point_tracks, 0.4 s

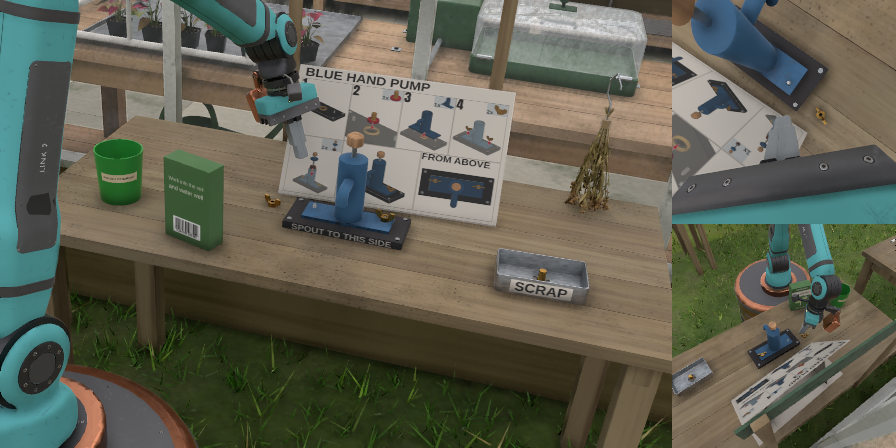R -68 -140 1632, 24 90 37, -83 39 -41, 0. Camera 1437, 8 -87 -49
0: (283.4, 90.9, 1.588)
1: (303.9, 148.7, 1.636)
2: (295.1, 152.3, 1.628)

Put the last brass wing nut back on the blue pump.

0: (246.9, 110.5, 1.605)
1: (271.8, 165.5, 1.654)
2: (266.4, 169.9, 1.639)
